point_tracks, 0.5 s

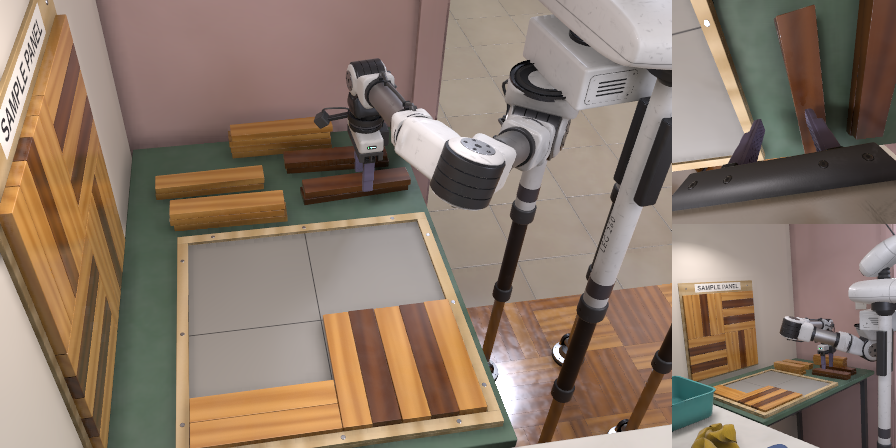R 56 -99 1472, 0 76 65, -20 -64 74, 57. Base. Camera 977, 0 -75 -67
0: (364.3, 124.6, 1.393)
1: (367.0, 185.8, 1.443)
2: (358.4, 163.5, 1.500)
base: (0.000, 0.000, 0.000)

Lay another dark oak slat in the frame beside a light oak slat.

0: (369.6, 116.9, 1.432)
1: (372.0, 176.5, 1.483)
2: (363.5, 154.6, 1.539)
